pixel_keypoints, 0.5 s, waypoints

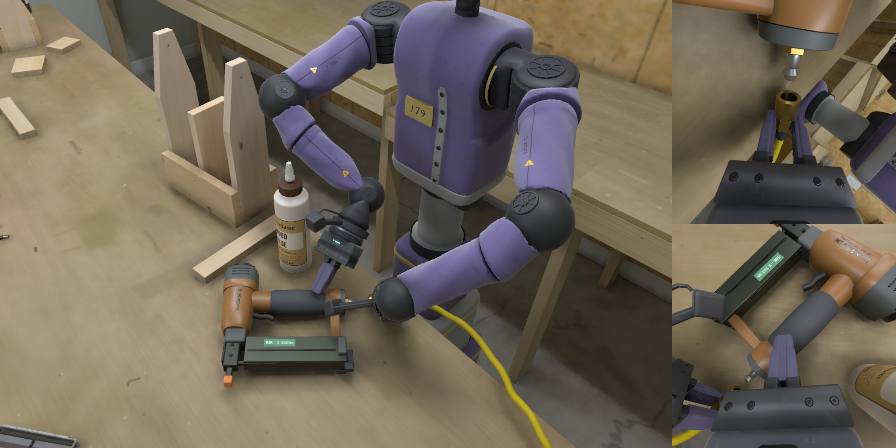R -28 108 926, -46 89 -3, -79 -39 47, 0. L 92 136 945, 1 16 99, 0 -99 16, 17. Camera 745, 0 -76 -65

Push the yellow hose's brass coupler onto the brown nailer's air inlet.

R513505504487600506478592506 L549614497543607496543624499
